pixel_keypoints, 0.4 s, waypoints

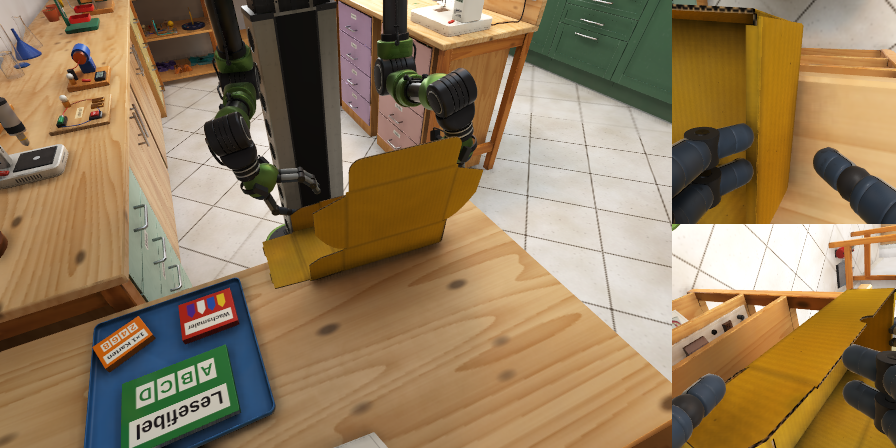R -76 -58 871, 81 34 48, 56 -68 -47, 69, tips 0 -44 145, 12 43 147, -12 43 146. L 234 -75 858, -26 81 52, 91 3 42, 35, tips 0 26 146, 12 -26 147, -12 -25 147. Base. Camera 1407, -5 -72 -69

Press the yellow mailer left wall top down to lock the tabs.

R423434499458484501478441497t500500500i500500500m500500500 L615369484611445486580442479t500518500i500485501m500482500 B500500500
